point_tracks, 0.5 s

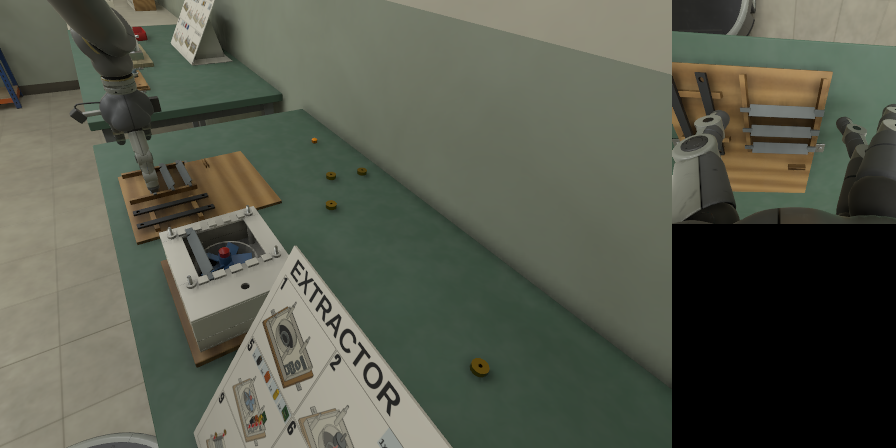R -452 -141 863, -6 77 63, -52 -56 64, 150, tips 0 -88 176, 30 124 157, 0 85 178, -30 125 157. Base. Camera 511, 5 -78 -63
0: (128.4, 114.5, 0.787)
1: (150.8, 180.9, 0.809)
2: (137.1, 147.8, 0.917)
3: (0.000, -0.088, 0.176)
4: (0.030, 0.124, 0.157)
5: (0.000, 0.085, 0.178)
6: (-0.030, 0.125, 0.157)
base: (0.000, 0.000, 0.000)

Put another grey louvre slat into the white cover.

0: (129.2, 115.2, 0.788)
1: (151.6, 181.5, 0.810)
2: (137.8, 148.3, 0.918)
